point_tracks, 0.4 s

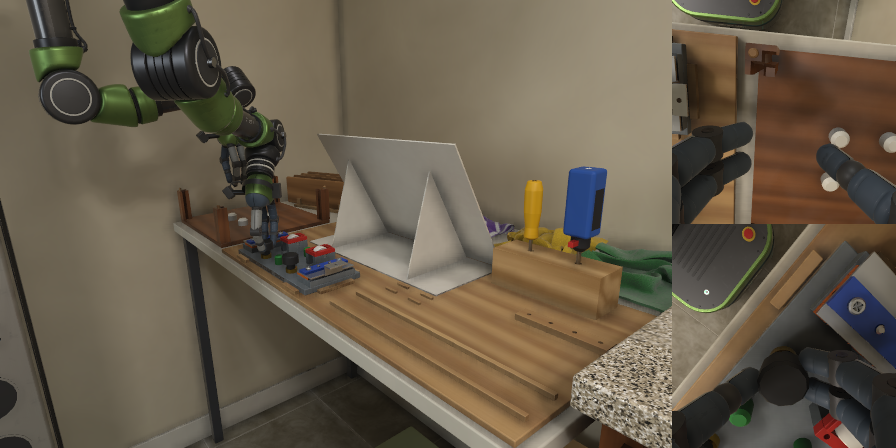R -157 41 1004, 5 96 28, 15 -29 95, 25, tips 0 -23 145, 12 18 146, -12 19 146. L -265 -119 1181, 5 96 27, -58 -20 79, 44, tips 0 31 146, 12 -30 146, -12 -30 147. Base. Camera 366, -5 -96 -28
0: (258.8, 188.4, 0.970)
1: (261.0, 244.9, 0.982)
2: (267.0, 238.3, 1.025)
3: (0.000, -0.023, 0.145)
4: (0.012, 0.018, 0.146)
5: (-0.012, 0.019, 0.146)
10: (228.0, 130.6, 1.148)
11: (228.5, 176.1, 1.206)
12: (238.2, 178.9, 1.156)
13: (0.000, 0.031, 0.146)
14: (0.012, -0.030, 0.146)
15: (-0.012, -0.030, 0.147)
base: (0.000, 0.000, 0.000)

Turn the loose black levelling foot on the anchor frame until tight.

0: (258.5, 188.3, 0.969)
1: (257.2, 242.7, 0.997)
2: (270.5, 240.4, 1.008)
3: (0.000, -0.008, 0.140)
4: (0.012, 0.008, 0.143)
5: (-0.012, 0.007, 0.143)
10: (227.9, 130.6, 1.148)
11: (228.4, 176.0, 1.206)
12: (238.1, 178.9, 1.155)
13: (0.000, 0.032, 0.146)
14: (0.012, -0.029, 0.146)
